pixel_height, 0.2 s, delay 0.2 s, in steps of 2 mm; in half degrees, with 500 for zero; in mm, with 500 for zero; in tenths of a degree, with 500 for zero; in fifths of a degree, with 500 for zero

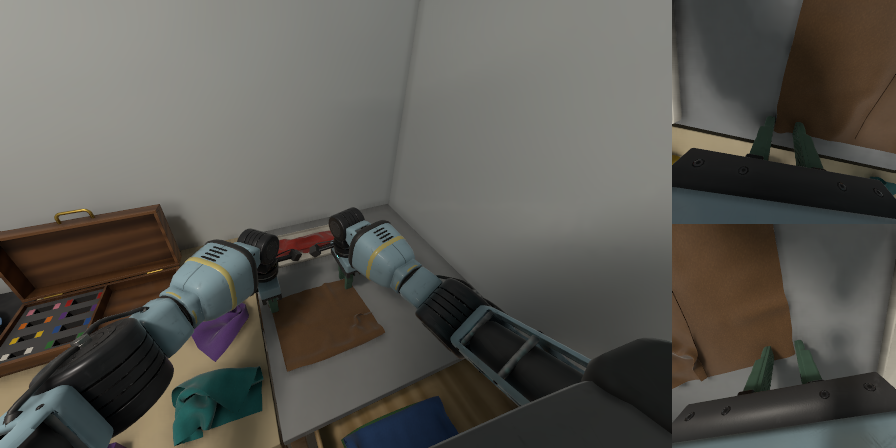R 28 585 495, 0 100 -1, -40 1 92, 30. L -172 585 415, 0 100 0, 39 0 -92, 27. Base. Head -17 37. Camera 1418, 0 60 80, 100 0 0

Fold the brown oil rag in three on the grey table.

R345281415500501500494 L272304415500500500494 B500500500
